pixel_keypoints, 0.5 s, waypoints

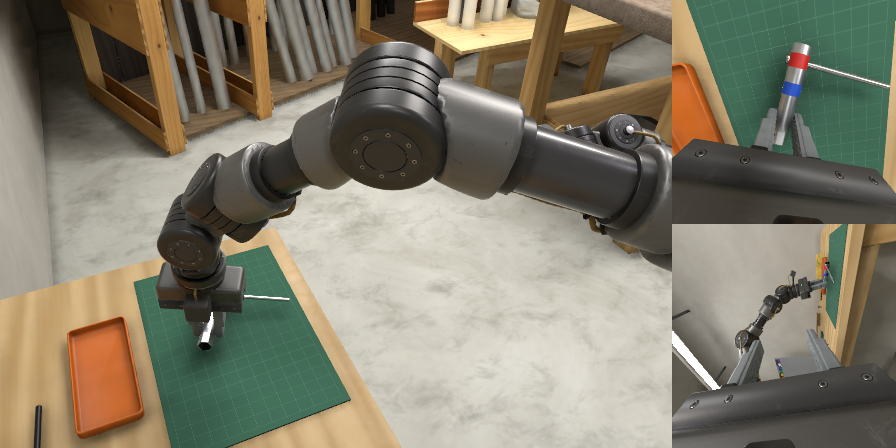R 263 -93 937, -85 21 -49, -16 77 61, 60. L -188 152 840, -7 69 72, 100 6 4, 21. Camera 668, 0 -79 -61

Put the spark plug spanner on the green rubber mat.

R706399499666384499649444499 L366589512380663510367662511
